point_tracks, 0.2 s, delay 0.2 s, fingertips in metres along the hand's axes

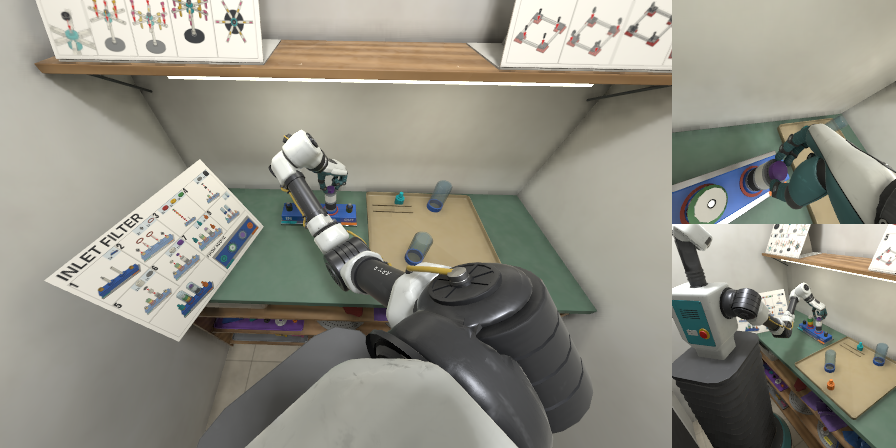R -17 -126 767, -1 64 77, 76 -49 42, 25, tips 15 25 124, 24 65 126, 6 66 125, -10 40 66, -21 39 59. Base. Head -38 50. Camera 669, 1 -63 -77
0: (329.7, 155.8, 0.674)
1: (324.7, 189.1, 0.757)
2: (335.0, 183.5, 0.776)
3 thumb: (0.015, 0.025, 0.124)
4 index: (0.024, 0.065, 0.126)
5 middle: (0.006, 0.066, 0.125)
6 ring: (-0.010, 0.040, 0.066)
7 little: (-0.021, 0.039, 0.059)
base: (0.000, 0.000, 0.000)
head: (-0.664, 0.872)

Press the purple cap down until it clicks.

0: (329.7, 155.7, 0.675)
1: (325.2, 188.8, 0.758)
2: (334.7, 183.6, 0.776)
3 thumb: (0.015, 0.023, 0.124)
4 index: (0.023, 0.063, 0.125)
5 middle: (0.006, 0.058, 0.126)
7 little: (-0.021, 0.039, 0.060)
